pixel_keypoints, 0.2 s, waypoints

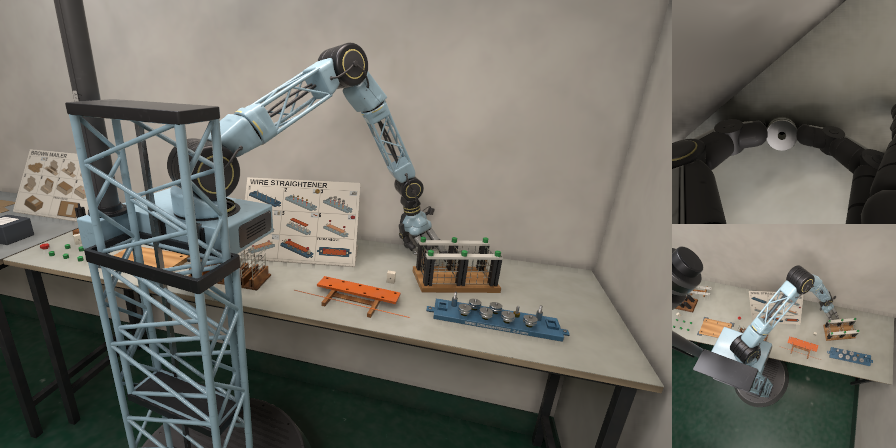R 311 108 1535, 21 86 47, 52 31 -80, 29, tips 0 -29 157, 30 118 163, 0 23 159, -30 124 157. Base. Camera 653, 2 -93 -36

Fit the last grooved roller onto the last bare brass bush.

R577498499577536495583541503t500504499i500492506m500493498r500493506 B500500500
